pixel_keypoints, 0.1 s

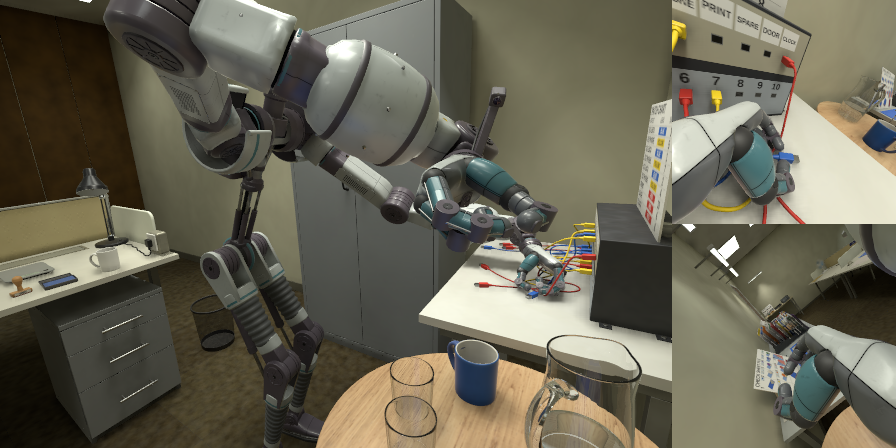R 169 9 300, 36 52 -77, -93 15 -33, 7, tips 24 39 133, 26 78 135, 9 54 93. L 567 199 952, -56 78 -29, -60 -13 79, 8, tips 24 -38 133, 26 -79 135, 9 -54 93. Base. Camera 1251, -7 -97 -24

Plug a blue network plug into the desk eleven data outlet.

R605431500697510502671518497t500500500i500500500m500500499 L710555500691603495698607503t500501500i499501501m500499500 B500500500
